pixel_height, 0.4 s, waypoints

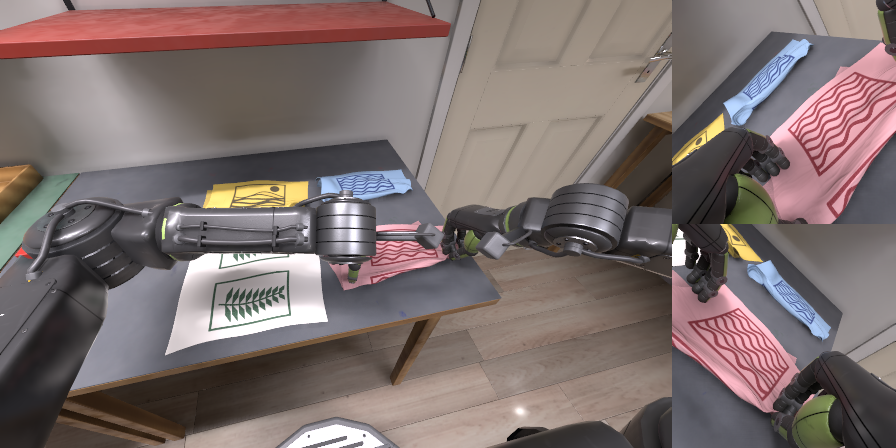R 222 400 320, -3 100 5, -38 -6 92, 0, tips 15 43 123, 18 57 126, 5 54 126, -13 48 122, -28 50 109. L 30 407 305, 1 100 1, -3 1 -100, 54, tips 15 -12 124, 21 -81 125, 4 -81 125, -13 -81 122, -28 -84 110. Base. Head -12 45. Camera 423, 0 71 71, 100 0 0

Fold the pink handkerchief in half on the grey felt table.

R451252023501500501500t504527487i502481492m500492495r500502500l500501500 L351262013501500500497t501496500i500502500m500501500r500506500l500506500 B500500500 E501500
